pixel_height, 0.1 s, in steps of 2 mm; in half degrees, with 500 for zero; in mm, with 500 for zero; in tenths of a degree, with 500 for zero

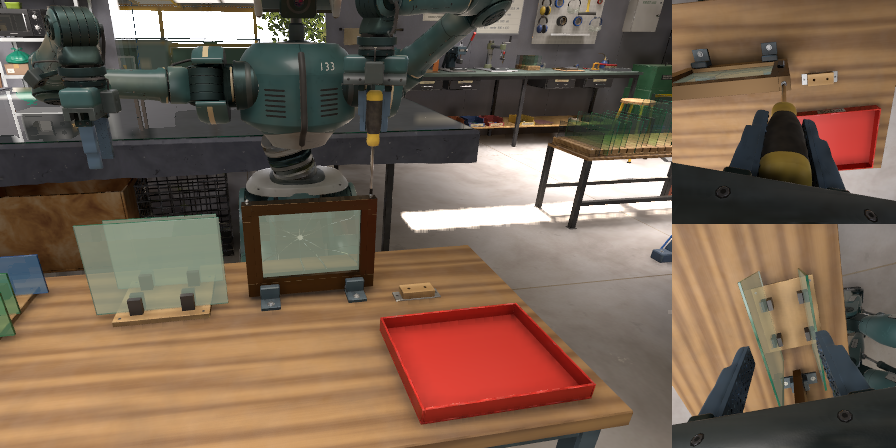R -416 206 744, 0 100 0, -17 0 99, 57. L 72 159 810, 1 100 1, 99 0 -15, 29. Base. Camera 1279, 0 41 91, 100 -1 0

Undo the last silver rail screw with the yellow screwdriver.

R100156536500500500500 L374125559499438501472 B500500500
